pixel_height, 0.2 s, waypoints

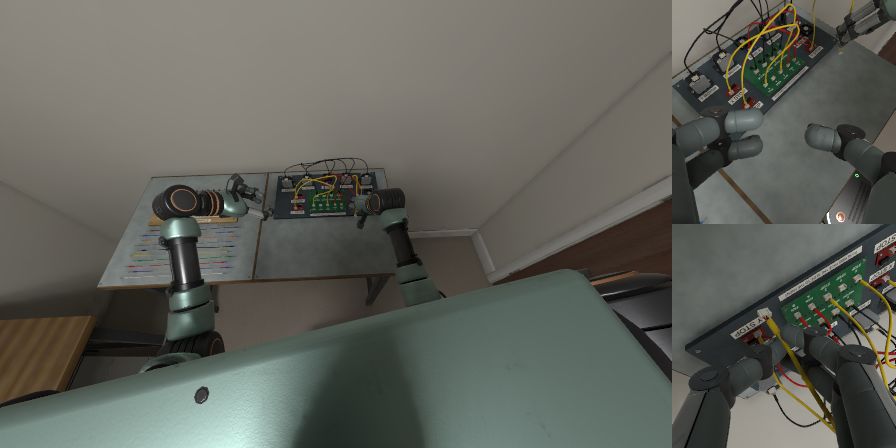R 70 682 473, -27 83 49, -88 -42 22, 0, tips 0 -6 145, 12 5 147, -12 4 146. L -212 542 395, 54 67 50, 67 0 -74, 29, tips 0 24 129, 12 -23 130, -12 -23 130. Base. Camera 812, -1 86 51, 100 1 0

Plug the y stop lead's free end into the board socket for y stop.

R354206131500500499500t500505498i500496499m500498499 L263202268500500499501t500499500i500500500m500499500 B513543500
